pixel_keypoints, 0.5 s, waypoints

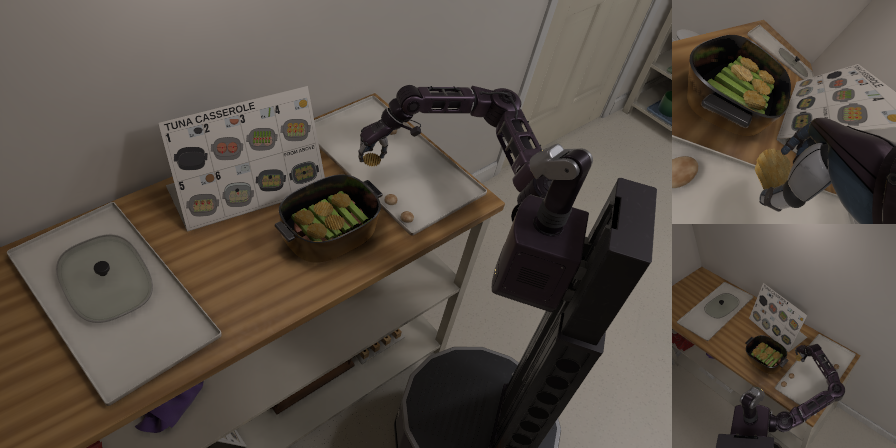R 99 -190 1918, -7 67 74, -94 19 -27, 33, tips 13 6 105, 12 67 106, 5 37 59, -8 34 53, -18 34 48. Base. Camera 1398, 6 -67 -74

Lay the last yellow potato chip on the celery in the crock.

R522405429525457428509453436t500502500i500498500m500500500r500500500l500500500 B500500500
